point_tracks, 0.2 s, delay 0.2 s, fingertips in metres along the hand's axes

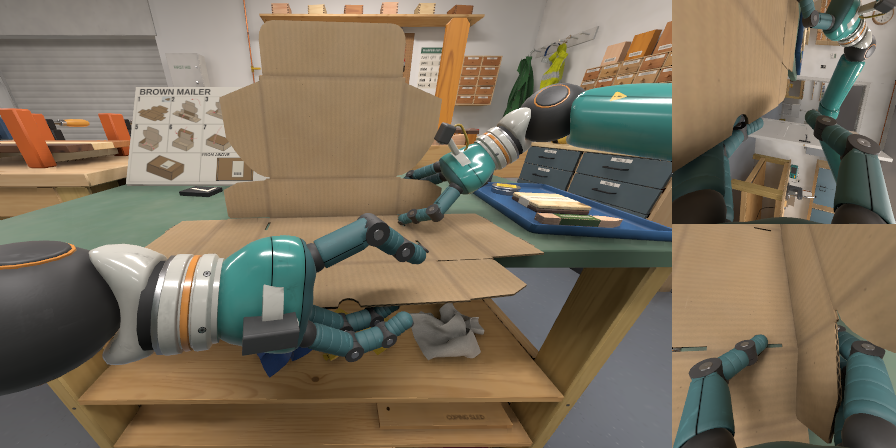R 119 -27 402, -75 53 41, 0 -61 79, 41, tips 0 -27 144, 12 34 147, -12 29 146. L 58 56 206, 93 4 37, 18 -93 -34, 47, tips 0 33 146, 12 -32 147, -12 -31 147. Base. Head 0 24. Camera 1012, 0 -91 -40
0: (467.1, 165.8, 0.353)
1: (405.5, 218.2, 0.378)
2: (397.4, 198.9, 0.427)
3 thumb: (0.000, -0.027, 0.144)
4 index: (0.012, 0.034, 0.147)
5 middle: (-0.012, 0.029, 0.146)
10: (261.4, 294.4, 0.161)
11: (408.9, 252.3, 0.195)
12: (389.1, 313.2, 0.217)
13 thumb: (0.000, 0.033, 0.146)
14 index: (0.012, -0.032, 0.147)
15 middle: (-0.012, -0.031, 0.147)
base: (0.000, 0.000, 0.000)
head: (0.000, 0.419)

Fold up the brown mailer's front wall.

0: (464.4, 174.9, 0.360)
1: (403.3, 223.5, 0.392)
2: (397.5, 208.4, 0.428)
3 thumb: (0.000, -0.024, 0.144)
4 index: (0.012, 0.028, 0.146)
5 middle: (-0.012, 0.024, 0.145)
10: (278.2, 196.4, 0.165)
11: (423.7, 199.3, 0.198)
12: (391.6, 263.0, 0.217)
13 thumb: (0.000, 0.032, 0.146)
14 index: (0.012, -0.031, 0.147)
head: (0.000, 0.417)
